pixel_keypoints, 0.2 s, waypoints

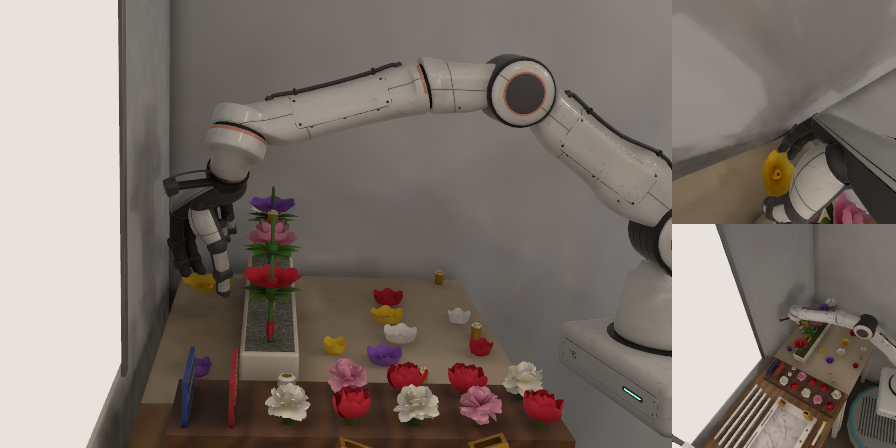R -214 85 1508, 9 94 34, -59 -23 77, 78, tips 21 14 177, 34 114 178, 9 113 178, -14 58 87, -31 57 79. Base. Camera 553, 5 -97 -24

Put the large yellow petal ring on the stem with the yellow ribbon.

R362425489386540493360522486t501503500i500498500m500499500r500500500l501500500 B500500500
